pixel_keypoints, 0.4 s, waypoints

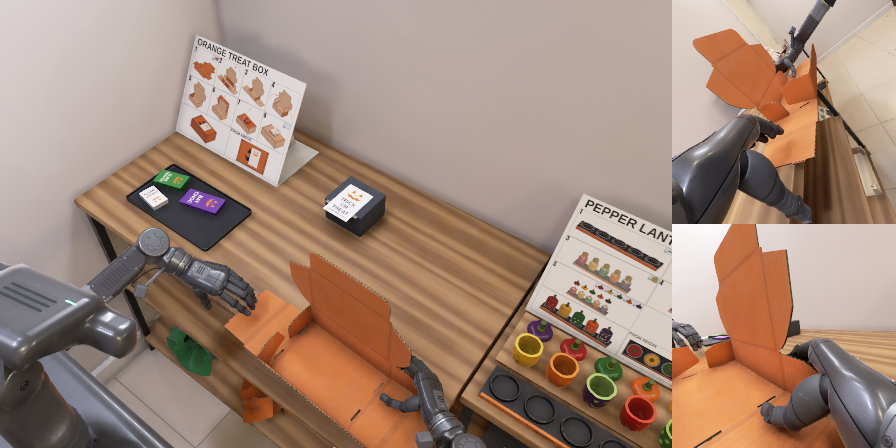R 115 330 1236, -69 1 72, 23 -95 24, 52, tips 23 14 124, 21 80 125, 4 82 125, -13 83 121, -27 84 109. L -250 193 1361, 35 68 65, -88 -1 48, 96, tips 16 13 123, 21 -104 125, 4 -108 125, -12 -107 122, -28 -101 104. Base. Camera 1958, -1 -68 -74

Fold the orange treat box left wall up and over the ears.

R598754505548766505556708507t471490496i501499500m500500500l500500500 L326599528349647520381633514t499499500i500498500m500500500r500500500l499497498 B500500500
